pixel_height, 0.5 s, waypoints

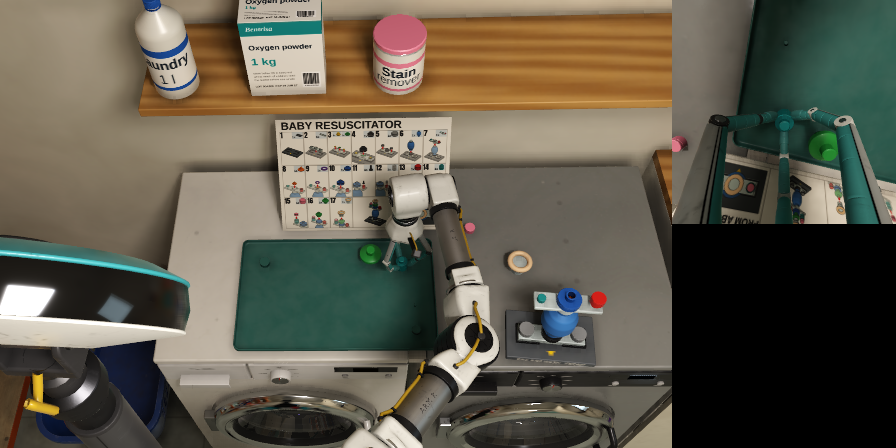R 101 1534 864, 0 100 0, -97 0 25, 23, tips 0 -17 198, 16 9 199, -16 9 200. Base. Camera 1564, -3 84 54, 100 4 0

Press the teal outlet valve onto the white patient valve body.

R402256055500501500485t500519494i473485488m527484488 B500500500
